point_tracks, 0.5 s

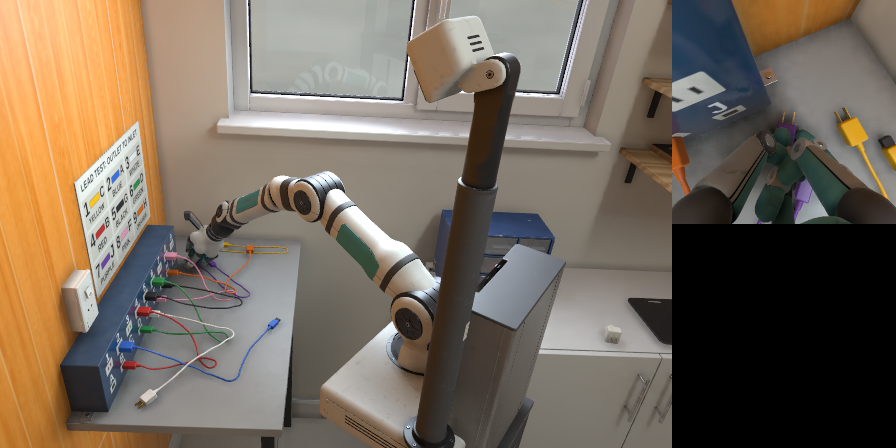R -452 108 1680, -61 53 59, 79 35 50, 22, tips 0 24 108, -23 9 80, 13 18 147, 4 -9 127, -21 -7 147. Base. Camera 944, 5 -88 -48
0: (208.8, 237.8, 1.610)
1: (184.5, 255.4, 1.670)
2: (196.8, 259.7, 1.691)
3: (0.000, 0.024, 0.108)
4: (-0.023, 0.009, 0.080)
5: (0.013, 0.018, 0.147)
6: (0.004, -0.009, 0.127)
7: (-0.021, -0.007, 0.147)
base: (0.000, 0.000, 0.000)

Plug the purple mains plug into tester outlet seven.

0: (208.9, 237.8, 1.610)
1: (187.3, 256.4, 1.675)
2: (194.3, 258.8, 1.686)
3: (0.000, 0.028, 0.100)
4: (-0.020, 0.007, 0.094)
5: (-0.002, -0.002, 0.134)
6: (0.008, -0.012, 0.122)
7: (0.003, 0.005, 0.132)
